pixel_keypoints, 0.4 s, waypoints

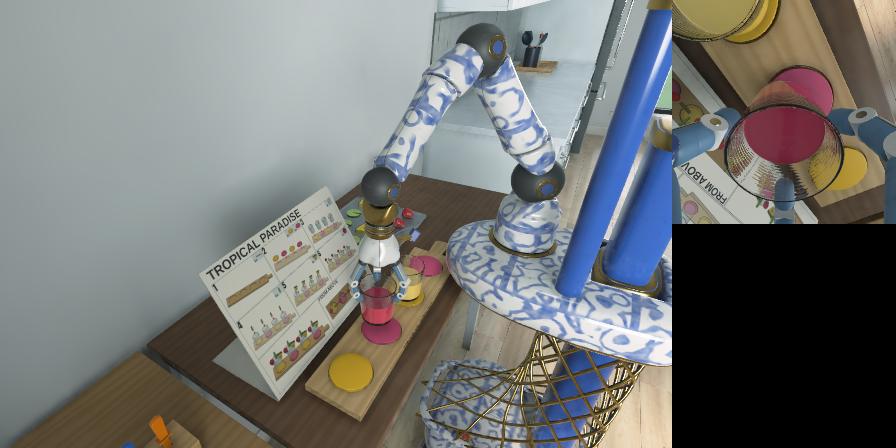R 93 144 844, 3 86 52, -6 52 -85, 75, tips 0 -46 147, 39 23 146, -39 23 147. Base. Camera 691, -4 -85 -52

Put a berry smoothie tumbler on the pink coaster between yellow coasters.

R546547491544594486545632500t500516497i480488495m520490495
